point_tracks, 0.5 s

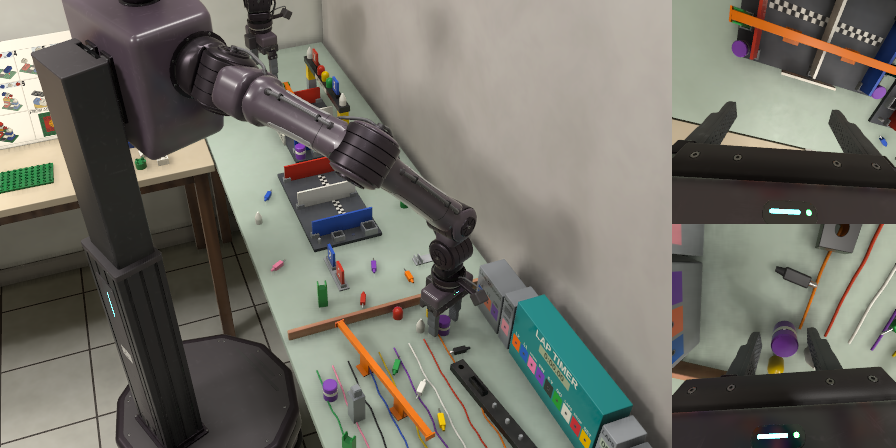R 229 209 1542, 3 77 64, -74 44 -50, 54. L -205 -444 2079, 3 77 64, 51 54 -67, 110. Base. Camera 1963, -3 -77 -64
0: (446.6, 281.0, 1.465)
1: (454.0, 312.7, 1.560)
2: (430.9, 330.4, 1.523)
10: (259.7, 28.9, 2.002)
11: (273.9, 77.5, 2.035)
12: (253.7, 59.4, 2.122)
base: (0.000, 0.000, 0.000)

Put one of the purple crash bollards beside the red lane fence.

0: (446.8, 281.1, 1.465)
1: (449.0, 316.7, 1.552)
2: (436.3, 326.5, 1.531)
